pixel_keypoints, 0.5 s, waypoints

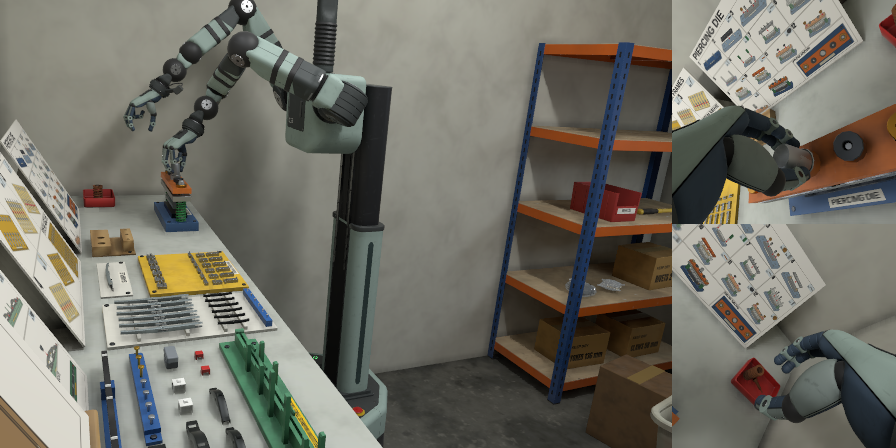R -588 -292 1732, -9 96 25, -90 3 -43, 38, tips 13 14 104, 20 65 106, 5 65 105, -8 34 56. L -469 -160 1661, -8 96 27, 68 -14 72, 19, tips 12 -19 104, 20 -50 105, 5 -51 105, -8 -34 53. Base. Camera 470, 8 -96 -26

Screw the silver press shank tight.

R306294500314355499298354501t500500500i500500500m500500500r500500500 L339354502342417493335415510t501489498i499505498m500507498r500500497 B500500500
